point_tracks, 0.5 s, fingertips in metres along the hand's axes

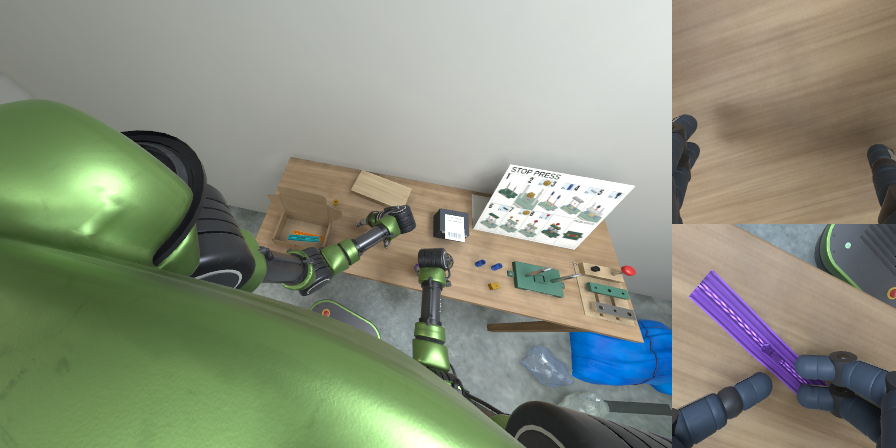R 370 190 908, 0 43 90, -96 26 -13, 15, tips 0 -17 130, 12 16 131, -12 16 130. L 155 43 949, -2 43 90, -81 -53 24, 126, tips 0 75 146, 12 -74 146, -12 -74 147. Base. Camera 919, 0 -44 -90
0: (438.5, 261.7, 0.800)
1: (430.1, 268.6, 0.910)
2: (422.2, 271.1, 0.906)
3 thumb: (0.000, -0.017, 0.130)
4 index: (0.012, 0.016, 0.131)
5 middle: (-0.012, 0.016, 0.130)
10: (376.8, 220.8, 0.841)
11: (357.2, 224.1, 0.966)
12: (386.6, 242.7, 0.932)
13 thumb: (0.000, 0.075, 0.146)
14 index: (0.012, -0.074, 0.146)
15 middle: (-0.012, -0.074, 0.147)
base: (0.000, 0.000, 0.000)

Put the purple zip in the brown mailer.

0: (436.7, 263.0, 0.815)
1: (428.7, 269.7, 0.925)
2: (420.8, 272.2, 0.921)
10: (376.8, 220.8, 0.841)
11: (357.2, 224.0, 0.967)
12: (386.6, 242.7, 0.932)
13 thumb: (0.000, 0.075, 0.145)
